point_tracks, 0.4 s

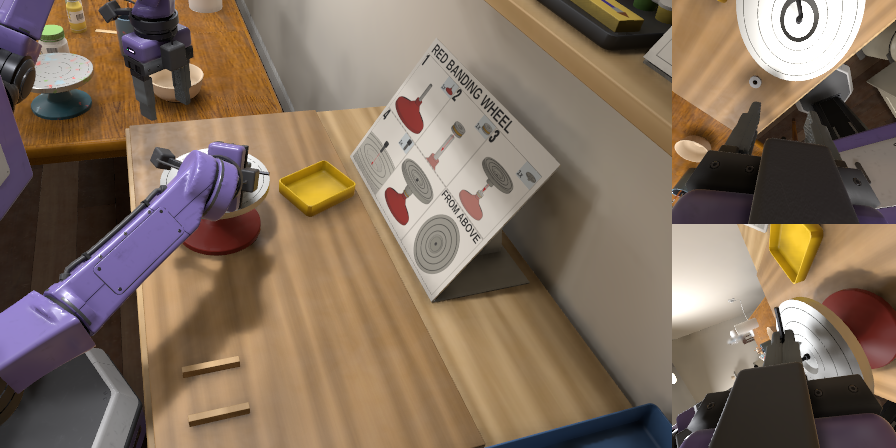R -156 -89 951, 7 -19 98, -15 97 20, 4. L -281 -200 959, -8 74 67, -62 49 -62, 60. Camera 1551, 8 -74 -67
0: (220.9, 177.1, 0.834)
1: (240.7, 161.2, 0.949)
2: (238.9, 175.8, 0.954)
10: (155.4, 32.1, 0.879)
11: (144.8, 110.8, 0.934)
12: (183.4, 93.2, 0.984)

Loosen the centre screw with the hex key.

0: (240.1, 174.8, 0.846)
1: (241.4, 159.1, 0.960)
2: (241.6, 171.2, 0.964)
10: (155.9, 32.2, 0.879)
11: (145.2, 110.9, 0.935)
12: (183.7, 93.2, 0.984)
